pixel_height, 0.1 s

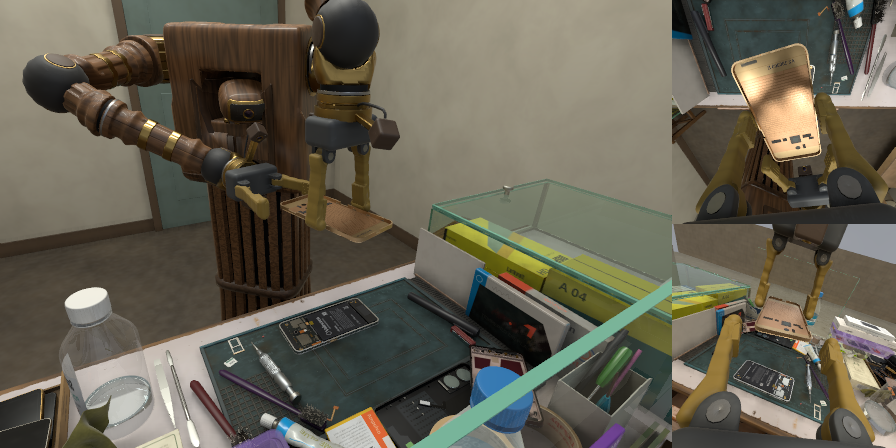R -59 203 522, 72 0 -69, -69 0 -72, 97. L 12 188 454, 1 100 0, -69 1 -72, 73. Camera 397, 2 42 91, 100 -4 0

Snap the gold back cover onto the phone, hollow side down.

R299201194500500500500 L338208208500500500497
